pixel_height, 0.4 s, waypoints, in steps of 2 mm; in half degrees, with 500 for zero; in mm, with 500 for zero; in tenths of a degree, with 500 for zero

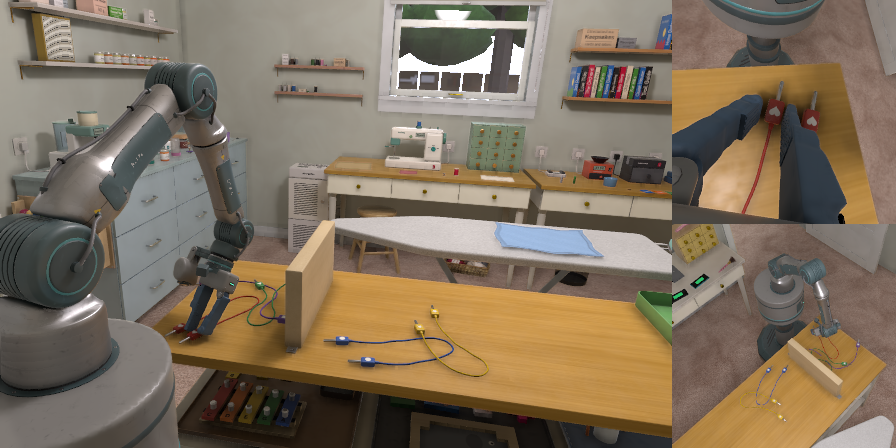R -320 581 978, -32 82 -48, -84 0 55, 28. Base. Camera 1382, 1 30 95, 100 -4 0

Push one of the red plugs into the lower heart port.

R193327399500500500499 B500500500
